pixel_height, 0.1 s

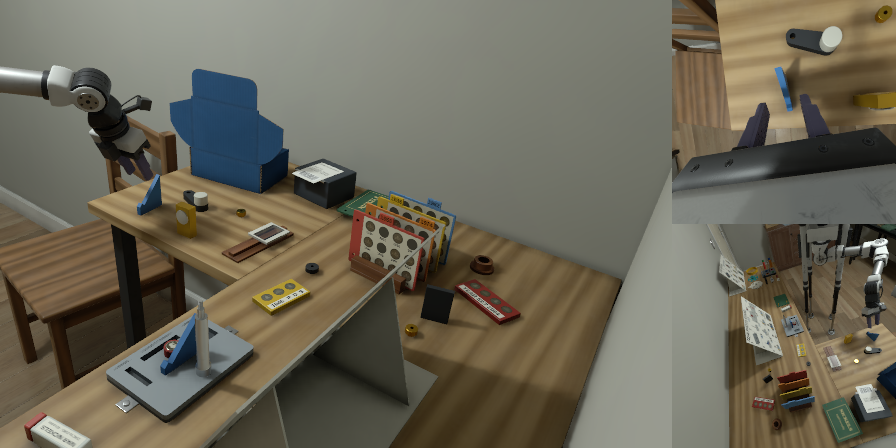R -399 499 1097, 19 90 40, 90 0 -44, 42. Base. Camera 606, 4 48 88, 100 -9 0

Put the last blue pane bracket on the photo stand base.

R140174095501499499480 B500500500
